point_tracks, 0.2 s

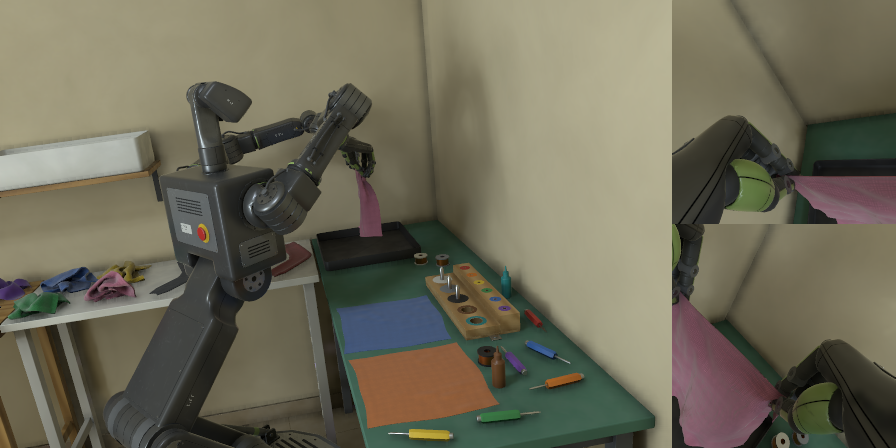R 87 -164 1802, 23 88 42, 85 -39 35, 0, tips 16 47 123, 22 54 127, 3 45 125, -13 47 122, -28 49 109. L 66 -206 1980, 33 92 21, -78 39 -49, 0, tips 12 -44 124, 22 -51 126, 2 -49 125, -13 -47 122, -28 -48 109. Base. Camera 663, -12 -95 -29
0: (354.2, 136.4, 1.751)
1: (359.6, 172.9, 1.798)
2: (364.9, 170.7, 1.805)
3: (0.016, 0.047, 0.123)
4: (0.022, 0.054, 0.127)
5: (0.003, 0.045, 0.125)
6: (-0.013, 0.047, 0.122)
7: (-0.028, 0.049, 0.109)
10: (342.8, 131.8, 1.955)
11: (351.7, 165.4, 1.975)
12: (356.0, 163.4, 1.985)
13: (0.012, -0.044, 0.124)
14: (0.022, -0.051, 0.126)
15: (0.002, -0.049, 0.125)
16: (-0.013, -0.047, 0.122)
17: (-0.028, -0.048, 0.109)
base: (0.000, 0.000, 0.000)

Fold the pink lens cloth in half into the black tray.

0: (350.1, 138.3, 1.752)
1: (355.6, 174.8, 1.798)
2: (361.0, 172.5, 1.806)
3: (0.021, 0.082, 0.100)
4: (0.018, 0.026, 0.113)
5: (0.006, 0.035, 0.119)
6: (-0.012, 0.048, 0.122)
10: (339.3, 133.2, 1.955)
11: (348.1, 166.8, 1.975)
12: (352.5, 164.9, 1.985)
13: (0.020, -0.083, 0.101)
14: (0.018, -0.026, 0.113)
15: (0.005, -0.038, 0.119)
